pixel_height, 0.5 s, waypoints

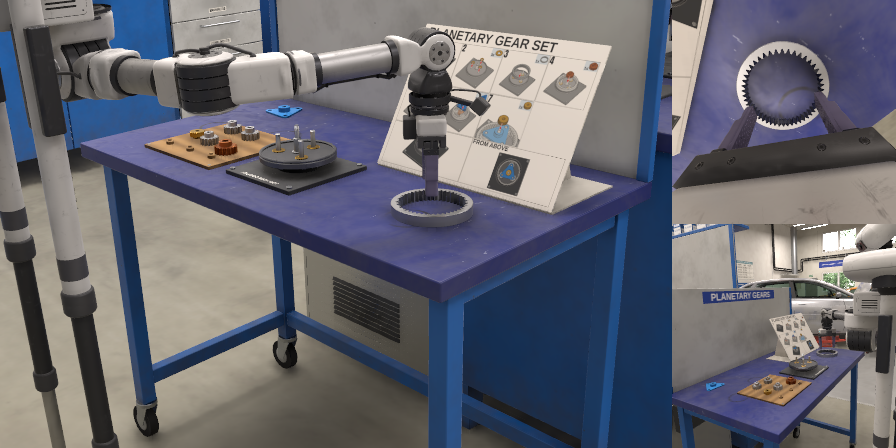R 143 490 1423, 0 100 -1, -4 -1 -100, 81. Base. Camera 549, -1 37 93, 100 4 0

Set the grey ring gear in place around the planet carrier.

R431193033500495500500 B500500500
